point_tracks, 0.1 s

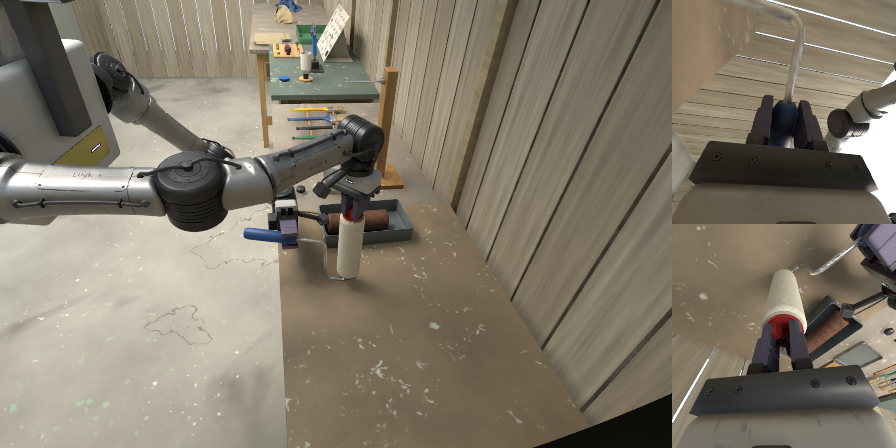R 39 -34 871, -4 78 63, -82 -39 42, 16. L -113 36 950, 19 59 -78, 5 -80 -60, 28. Base. Camera 753, 4 -78 -62
0: (356.7, 160.6, 0.795)
1: (359.3, 210.8, 0.863)
2: (345.7, 204.7, 0.878)
10: (284.3, 209.7, 1.044)
11: (288.5, 229.9, 0.936)
12: (288.9, 245.1, 0.964)
base: (0.000, 0.000, 0.000)

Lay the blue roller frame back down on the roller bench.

0: (356.4, 160.6, 0.795)
1: (367.1, 213.8, 0.856)
2: (338.7, 202.0, 0.886)
10: (284.2, 209.3, 1.043)
11: (288.5, 234.1, 0.943)
12: (288.7, 240.7, 0.956)
